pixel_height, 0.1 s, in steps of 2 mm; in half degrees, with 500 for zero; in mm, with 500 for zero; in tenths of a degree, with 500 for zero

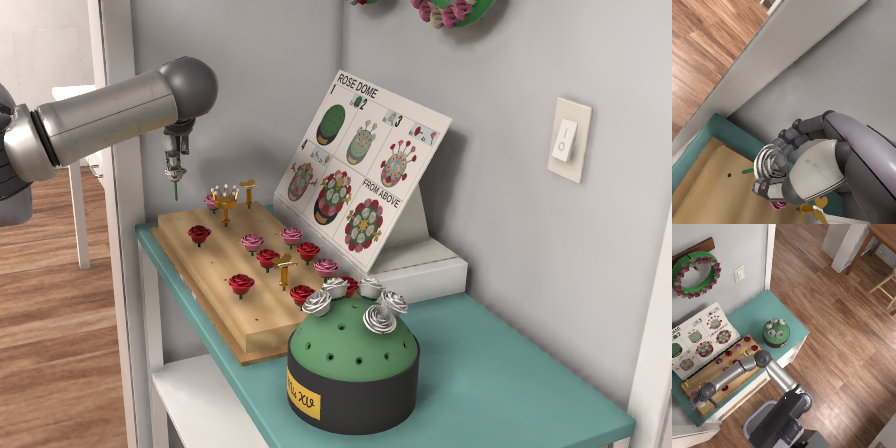R -309 509 1477, 0 100 0, -20 0 98, 35, tips 13 12 105, 20 59 105, 5 60 105, -8 34 49. Base. Camera 1503, 1 39 92, 100 -3 0

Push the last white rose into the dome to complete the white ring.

R176156512502504498486t501512498i499495499m500494498r500500500 B500500500
